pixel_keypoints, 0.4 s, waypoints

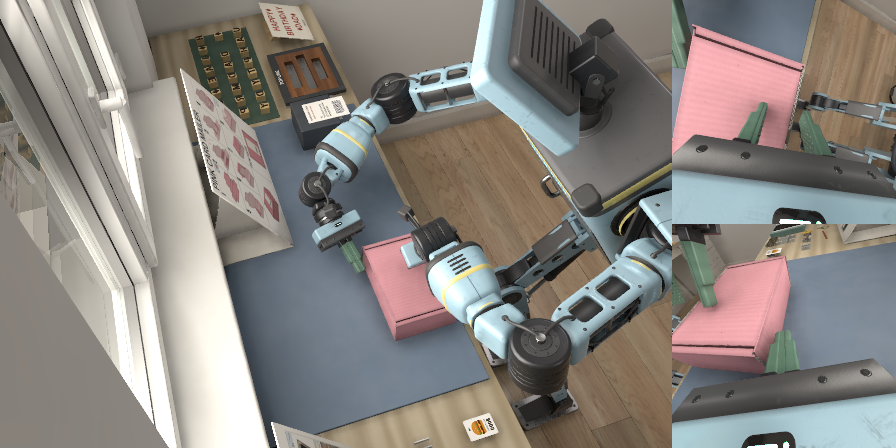R 54 99 1549, 50 86 -14, -85 44 -29, 0. L 198 68 1505, 5 18 98, 92 -38 2, 46. Base. Camera 1326, -4 -62 -79

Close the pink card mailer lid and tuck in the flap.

R496496500527559501518567499 L591535505600539504576555505 B500500500
